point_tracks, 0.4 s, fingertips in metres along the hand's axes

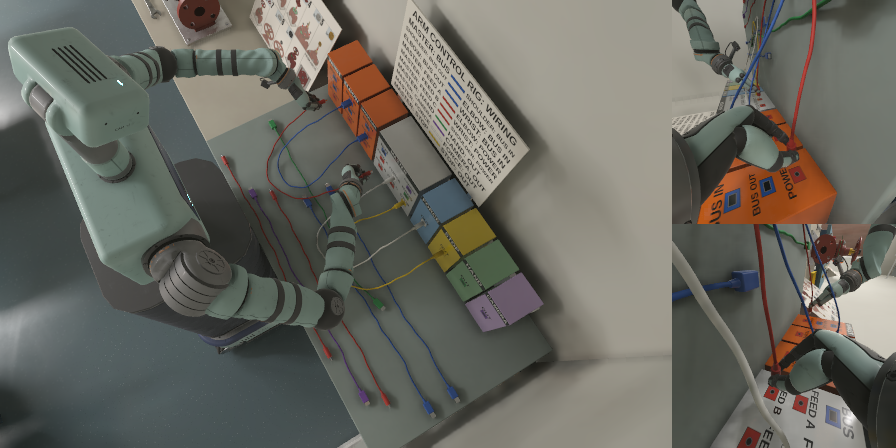R 82 -145 1300, 64 -13 76, -50 -82 27, 2, tips 12 28 105, 13 48 106, 5 38 53. L -56 -377 1377, 65 -4 76, -39 -88 29, 2, tips 13 -29 104, 14 -50 106, 5 -38 53. Base. Camera 2058, 1 -32 -95
0: (336.8, 175.7, 1.210)
1: (364.8, 176.6, 1.297)
2: (360.9, 170.6, 1.304)
3 thumb: (0.012, 0.028, 0.105)
4 index: (0.013, 0.048, 0.106)
5 middle: (0.005, 0.038, 0.053)
10: (288.9, 94.9, 1.286)
11: (315.7, 99.1, 1.381)
12: (318.4, 104.8, 1.374)
13 thumb: (0.013, -0.029, 0.104)
14 index: (0.014, -0.050, 0.106)
15 middle: (0.005, -0.038, 0.053)
base: (0.000, 0.000, 0.000)

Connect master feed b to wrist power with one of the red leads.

0: (340.0, 175.2, 1.218)
1: (367.3, 175.5, 1.306)
2: (363.7, 170.2, 1.312)
3 thumb: (0.014, 0.041, 0.101)
4 index: (0.015, 0.035, 0.101)
10: (292.3, 95.4, 1.295)
11: (319.2, 99.9, 1.389)
12: (321.6, 105.0, 1.383)
13 thumb: (0.015, -0.034, 0.103)
14 index: (0.014, -0.045, 0.104)
